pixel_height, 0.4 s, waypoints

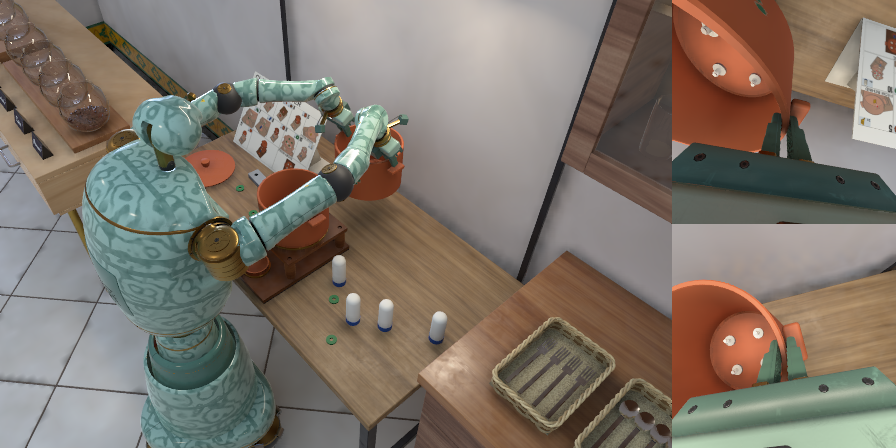R 159 1119 1350, 34 91 24, 62 -3 -78, 10. L 19 1123 1509, 31 91 27, -69 2 72, 10. Base. Camera 1429, -1 72 70, 100 1 0

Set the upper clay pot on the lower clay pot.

R383132452498501495490 L337105436498506494490 B500500500
